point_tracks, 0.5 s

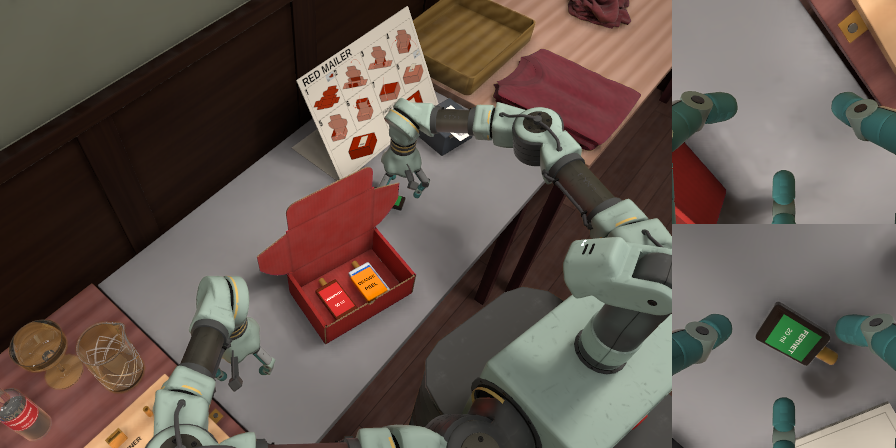R 156 -87 1458, 1 60 80, -96 -23 19, 78, tips 0 -47 146, 40 24 146, -41 24 146. L -180 262 1113, 0 59 81, -79 50 -36, 72, tips 0 44 147, 38 -22 147, -38 -22 147. Base. Camera 1185, 0 -59 -81
0: (400.8, 155.1, 1.362)
1: (416.2, 192.5, 1.449)
2: (378.1, 183.9, 1.467)
3: (0.000, -0.047, 0.146)
4: (0.040, 0.024, 0.146)
5: (-0.041, 0.024, 0.146)
10: (232.0, 332.4, 1.017)
11: (220.6, 374.3, 1.097)
12: (261.1, 346.1, 1.130)
13: (0.000, 0.044, 0.147)
14: (0.038, -0.022, 0.147)
15: (-0.038, -0.022, 0.147)
base: (0.000, 0.000, 0.000)

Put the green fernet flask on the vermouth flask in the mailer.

0: (398.3, 155.0, 1.366)
1: (413.5, 192.9, 1.452)
2: (376.1, 182.8, 1.473)
3: (0.000, -0.047, 0.147)
4: (0.041, 0.024, 0.146)
10: (232.1, 332.5, 1.016)
11: (220.6, 374.4, 1.096)
12: (261.3, 346.1, 1.130)
